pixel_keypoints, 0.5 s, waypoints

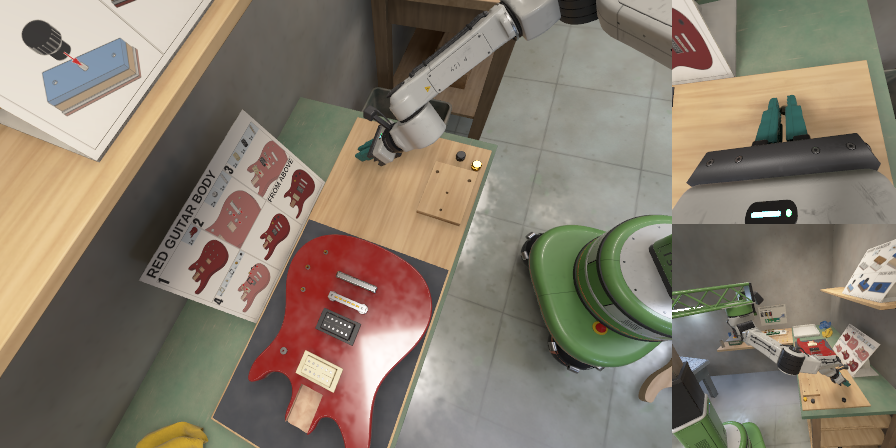R 73 -192 906, -51 7 86, 34 -90 28, 12. Base. Camera 1678, -18 -35 -92

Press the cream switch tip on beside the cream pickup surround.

R545378378514405395516394392 B500500500
